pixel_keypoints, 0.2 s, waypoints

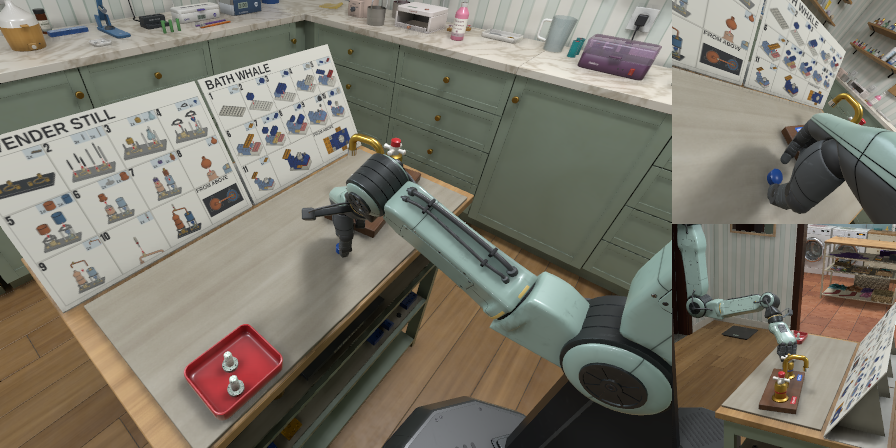R 13 31 765, -4 73 68, -14 -68 72, 22, tips 20 27 149, 20 84 150, 8 53 89, -13 48 79. Base. Camera 561, 4 -76 -65

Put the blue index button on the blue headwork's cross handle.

R509460509507536512504518505t500505500i501495500m500500499r500500500 B500500500
